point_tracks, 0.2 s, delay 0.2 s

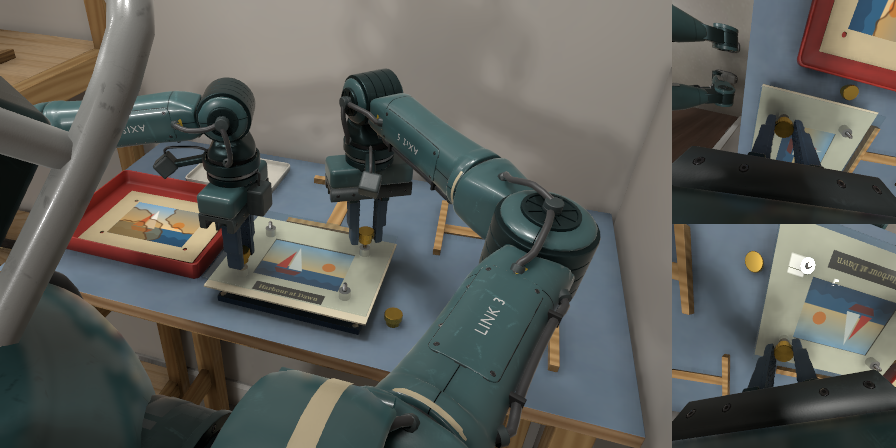R 43 14 813, -1 82 57, -98 10 -16, 24. L -130 40 771, -2 82 57, 29 -54 79, 24. Base. Camera 546, 2 -82 -57
0: (368.3, 159.2, 0.744)
1: (379.3, 231.0, 0.817)
2: (349.9, 234.1, 0.810)
10: (232.4, 175.5, 0.703)
11: (246.8, 242.8, 0.788)
12: (233.1, 261.3, 0.753)
base: (0.000, 0.000, 0.000)

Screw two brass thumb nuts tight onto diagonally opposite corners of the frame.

0: (368.3, 162.3, 0.748)
1: (378.2, 233.7, 0.820)
2: (350.9, 236.6, 0.813)
10: (232.9, 178.5, 0.705)
11: (246.6, 245.9, 0.789)
12: (234.0, 263.1, 0.757)
